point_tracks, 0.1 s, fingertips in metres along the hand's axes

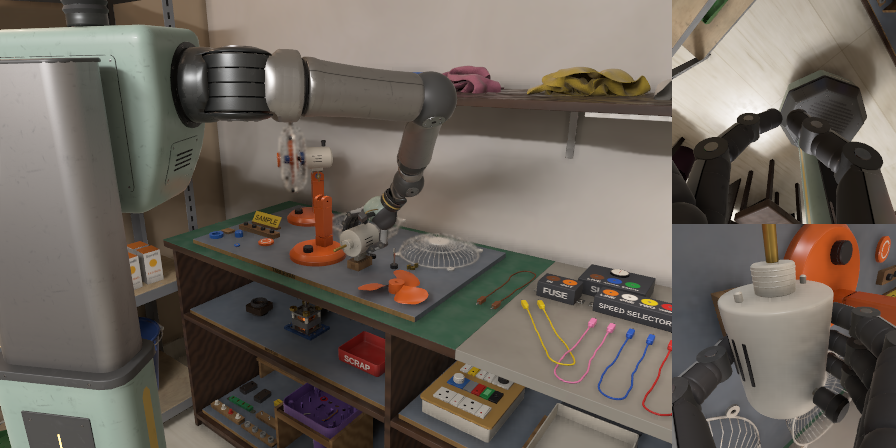R 68 36 1431, -48 60 64, -60 -76 26, 66, tips 0 -45 145, 23 40 146, 0 39 147, -23 38 146. L -701 -5 1355, 2 95 31, 100 -4 6, 3, tips 0 11 145, 23 -103 129, 0 -9 146, -23 -103 129. Base. Camera 1369, -2 -95 -31
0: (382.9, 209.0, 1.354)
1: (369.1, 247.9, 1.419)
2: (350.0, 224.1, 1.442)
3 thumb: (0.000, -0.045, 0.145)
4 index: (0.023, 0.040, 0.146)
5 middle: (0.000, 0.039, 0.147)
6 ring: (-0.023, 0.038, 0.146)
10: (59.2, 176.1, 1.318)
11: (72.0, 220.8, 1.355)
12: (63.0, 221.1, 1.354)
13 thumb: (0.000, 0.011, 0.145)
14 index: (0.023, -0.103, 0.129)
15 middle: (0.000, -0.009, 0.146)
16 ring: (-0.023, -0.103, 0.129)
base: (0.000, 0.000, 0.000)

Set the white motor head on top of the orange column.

0: (383.1, 197.2, 1.345)
1: (367.6, 234.8, 1.412)
2: (351.6, 215.1, 1.431)
3 thumb: (0.000, 0.001, 0.130)
4 index: (0.023, 0.012, 0.140)
5 middle: (0.000, 0.011, 0.141)
6 ring: (-0.023, 0.010, 0.140)
10: (59.0, 176.1, 1.317)
11: (71.8, 220.8, 1.355)
12: (63.0, 221.1, 1.354)
13 thumb: (0.000, 0.012, 0.145)
14 index: (0.023, -0.102, 0.129)
16 ring: (-0.023, -0.102, 0.129)
